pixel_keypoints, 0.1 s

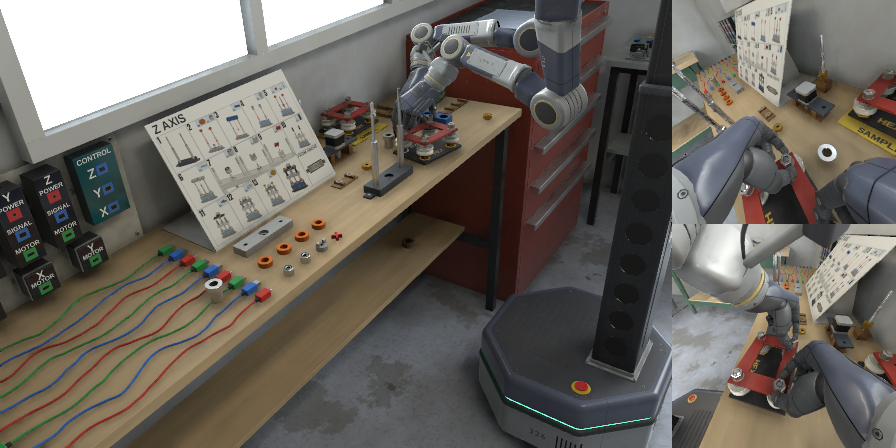R 254 -298 1654, 40 92 7, -78 38 -50, 11, tips 15 29 125, 15 65 125, 7 44 74, -10 40 66, -22 39 60. L 180 -255 1596, -9 69 72, 84 -33 42, 10, tips 15 -29 124, 15 -65 126, 6 -43 73, -10 -40 66, -22 -39 59. Base. Camera 698, -8 -85 -51

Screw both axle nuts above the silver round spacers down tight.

R574278500593337499587339501t500503500i500498500m500500500r500500500l500500499 L574299500569355499562358501t500498500i500503500m500500500r500500500l500500500 B500500500
